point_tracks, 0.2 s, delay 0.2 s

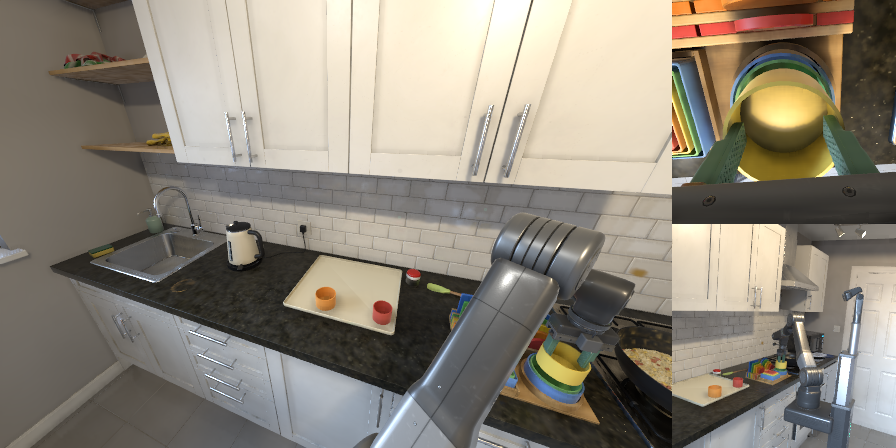R 609 355 597, 0 91 41, 95 13 -30, 66. Base. Camera 691, 0 -92 -40
0: (583.6, 323.2, 0.548)
1: (543.6, 351.3, 0.610)
2: (584.1, 361.2, 0.584)
base: (0.000, 0.000, 0.000)

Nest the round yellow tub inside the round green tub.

0: (582.6, 322.8, 0.549)
1: (542.3, 350.8, 0.611)
2: (584.1, 361.0, 0.584)
